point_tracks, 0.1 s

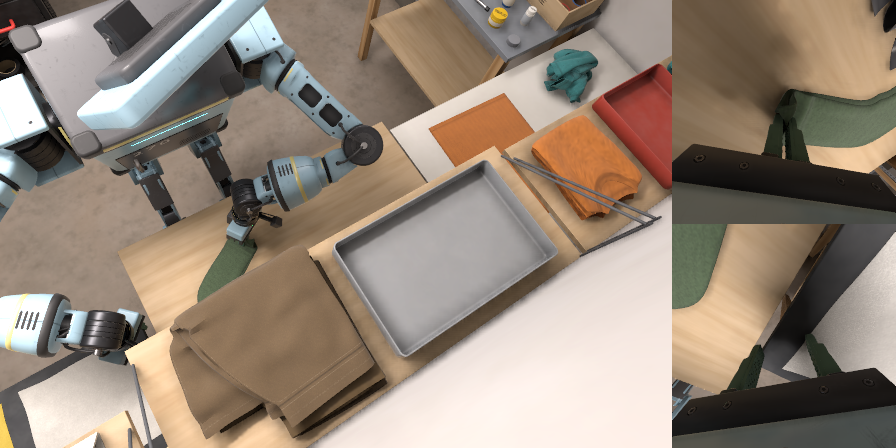R -477 280 1055, -11 35 93, -22 91 -36, 59. L -263 46 1252, -21 53 82, -37 74 -57, 6. Base. Camera 1988, 10 -35 -93
0: (117.9, 334.7, 0.943)
1: (141.6, 324.0, 1.070)
2: (129.0, 357.0, 1.041)
10: (244.0, 216.0, 1.153)
11: (240.2, 242.6, 1.244)
12: (244.6, 235.7, 1.259)
base: (0.000, 0.000, 0.000)

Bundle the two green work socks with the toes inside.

0: (117.8, 334.6, 0.943)
1: (141.6, 323.9, 1.069)
2: (128.9, 356.9, 1.041)
10: (240.2, 218.6, 1.129)
11: (238.8, 242.1, 1.228)
12: (242.4, 236.4, 1.238)
